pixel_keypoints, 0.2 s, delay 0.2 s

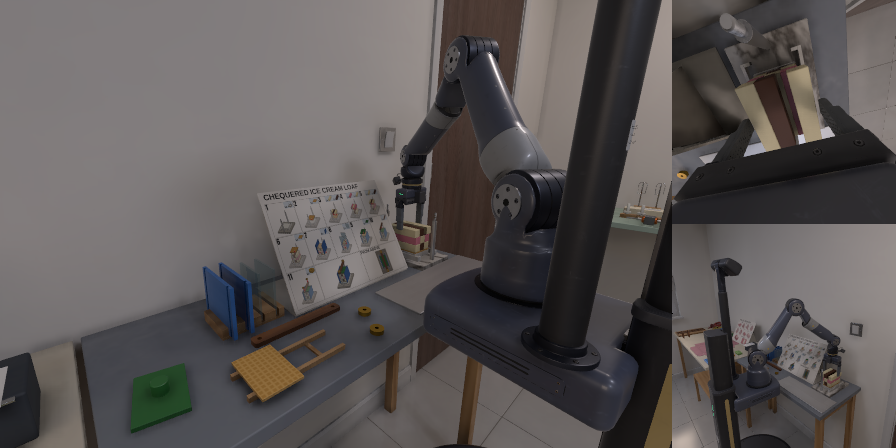R 249 -2 1071, 0 97 25, 75 -17 64, 96. Base. Camera 385, 0 -97 -25

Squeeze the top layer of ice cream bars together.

R573459507560516507581507507 B500500500
